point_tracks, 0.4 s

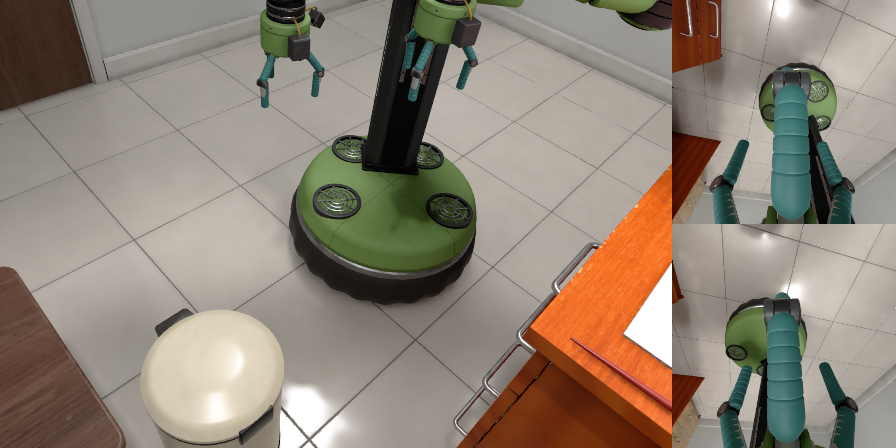R -98 -244 901, -10 68 73, -99 -8 -7, 102. L 151 -233 813, -10 68 73, -99 -8 -7, 102. Camera 1183, 10 -68 -73
0: (284.3, 29.5, 0.814)
1: (315.2, 95.1, 0.905)
2: (249.6, 88.8, 0.897)
10: (443.9, 12.9, 0.725)
11: (389.0, 80.4, 0.808)
12: (460.3, 87.6, 0.817)

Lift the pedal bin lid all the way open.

0: (283.5, 55.7, 0.848)
1: (313.3, 116.4, 0.940)
2: (250.1, 110.4, 0.931)
10: (436.0, 42.5, 0.760)
11: (384.0, 104.4, 0.842)
12: (452.6, 111.0, 0.851)
